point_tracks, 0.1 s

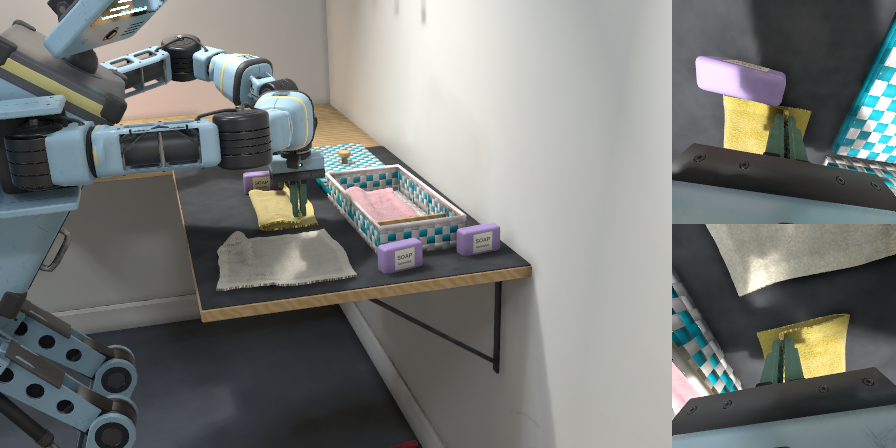R -79 -29 1768, 5 94 34, -97 12 -20, 4. L -122 -98 1964, 4 94 33, 98 -11 18, 3. Base. Camera 590, -4 -94 -33
0: (294.7, 155.1, 1.727)
1: (303.8, 208.9, 1.771)
2: (292.5, 210.2, 1.766)
10: (280.3, 132.1, 1.924)
11: (288.4, 181.3, 1.966)
12: (278.6, 182.2, 1.962)
base: (0.000, 0.000, 0.000)

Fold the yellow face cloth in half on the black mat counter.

0: (295.1, 155.6, 1.727)
1: (304.6, 209.3, 1.771)
2: (292.6, 210.7, 1.766)
10: (279.8, 132.6, 1.924)
11: (287.2, 181.7, 1.966)
12: (278.8, 182.5, 1.963)
